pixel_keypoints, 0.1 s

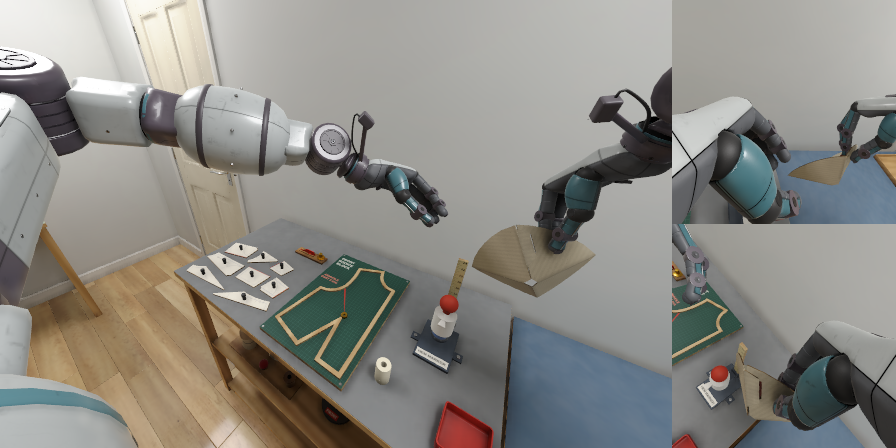R 387 31 422, -14 96 24, 19 -21 96, 0, tips 22 50 153, 30 65 155, 6 67 154. L 197 -20 490, 59 76 -27, -65 25 -72, 40, tips 21 -28 153, 29 -88 155, 6 -88 155. Base. Camera 651, 0 -88 -48

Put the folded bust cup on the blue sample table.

R772434469747541484738533493t504522491i499484493m500494497 L550412512581476508592467516t500501500i500500500m500500500 B500500500
